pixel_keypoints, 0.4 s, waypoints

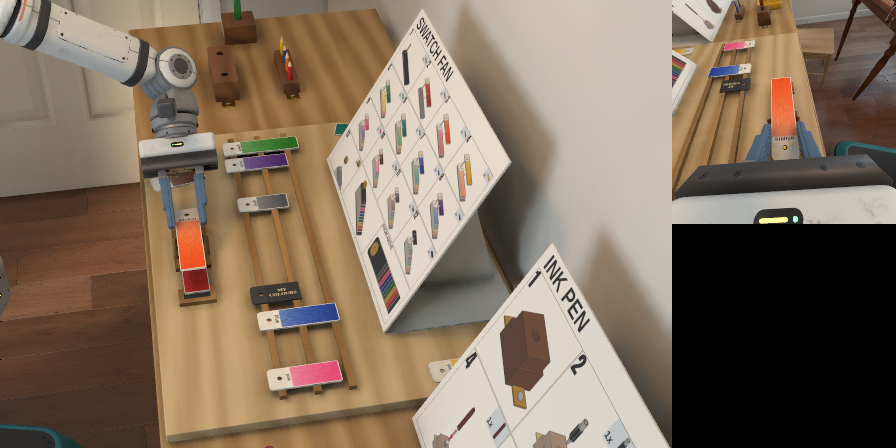R -219 -8 1535, 15 97 -19, -98 13 -14, 35. Camera 1003, 0 -79 -61

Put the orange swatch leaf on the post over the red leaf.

R343399512369512512339517513
